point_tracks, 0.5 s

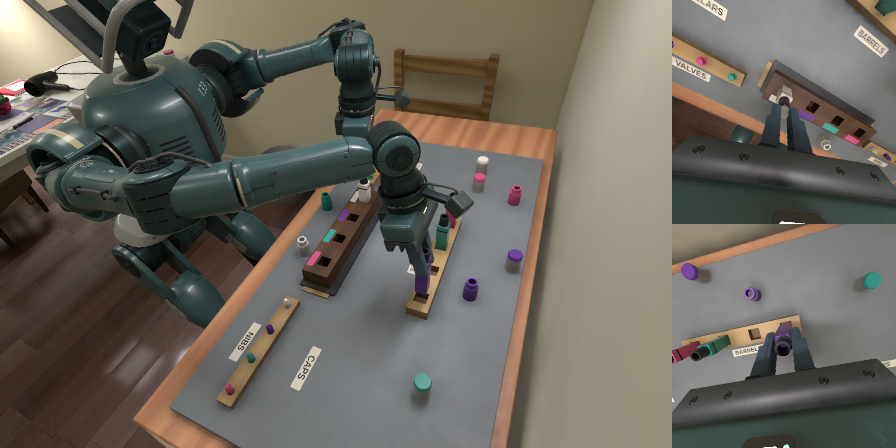R 141 62 622, 33 77 55, -44 64 -63, 20. L 55 -125 809, 11 73 68, -17 69 -71, 10. Base. Camera 604, -11 -73 -67
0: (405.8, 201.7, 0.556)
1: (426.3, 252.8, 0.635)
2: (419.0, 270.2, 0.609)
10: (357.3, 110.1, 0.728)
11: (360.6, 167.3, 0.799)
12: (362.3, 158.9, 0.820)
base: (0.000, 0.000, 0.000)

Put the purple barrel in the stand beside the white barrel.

0: (405.8, 201.8, 0.556)
1: (425.5, 254.9, 0.631)
2: (420.0, 268.0, 0.612)
10: (358.1, 120.5, 0.742)
11: (361.6, 174.3, 0.817)
12: (362.6, 168.7, 0.831)
